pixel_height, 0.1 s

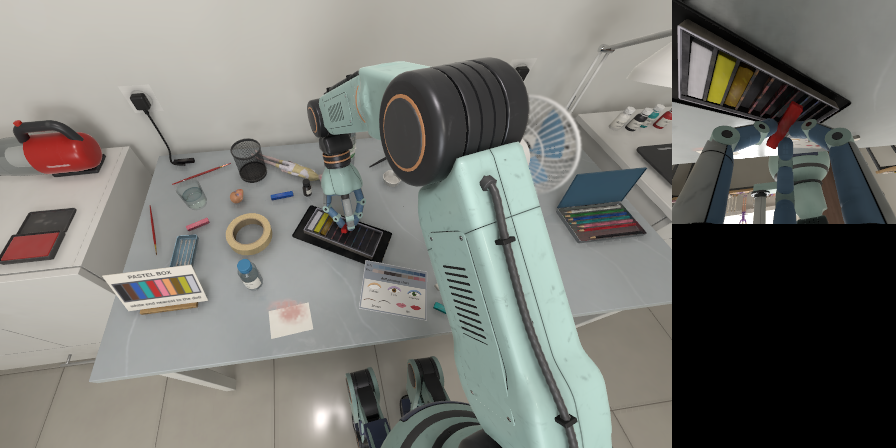R 31 577 394, 17 88 -44, 91 -32 -28, 14, tips 0 -17 146, 11 9 145, -11 9 144. Base. Head -10 56. Camera 635, 0 83 56, 100 0 0

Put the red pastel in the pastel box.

R348225046499500499486t500507497i498496498m501496499 B500500500
